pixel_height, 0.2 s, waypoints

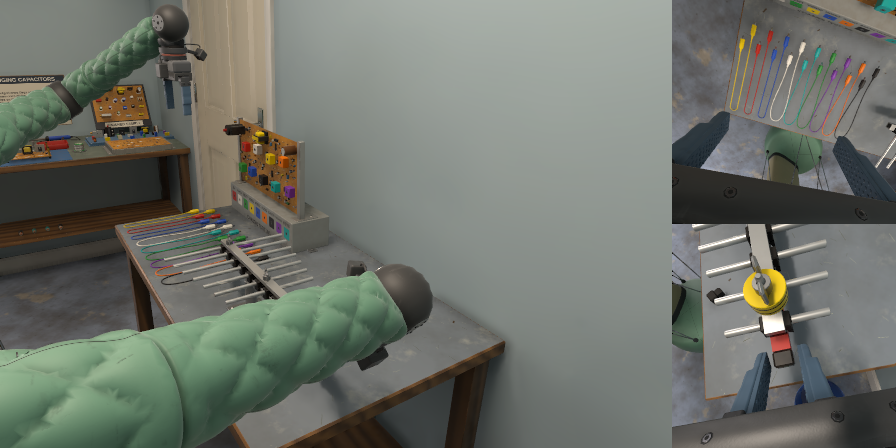R 15 477 620, -33 81 49, 83 1 55, 30. L -416 209 1316, 0 100 0, 61 0 -79, 110. Camera 577, 1 38 93, 100 -3 0

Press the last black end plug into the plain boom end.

R338355107500500499500 L177106368500500500500
